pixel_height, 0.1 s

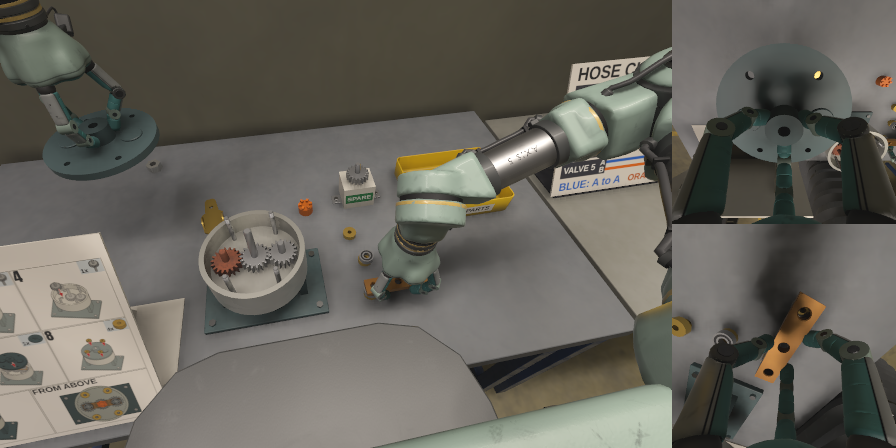R 110 527 279, -1 100 8, 14 8 -99, 40, tips 0 -21 148, 27 16 147, -24 19 148. L -373 313 426, 0 100 0, 76 0 65, 33, tips 0 25 145, 22 -12 146, -21 -11 146. Camera 573, 0 79 61, 100 0 0

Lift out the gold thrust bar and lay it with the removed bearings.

R397281043500500500485t500514494i499493499m505489497 L093128263500500500485t502472485i464523471m529516481
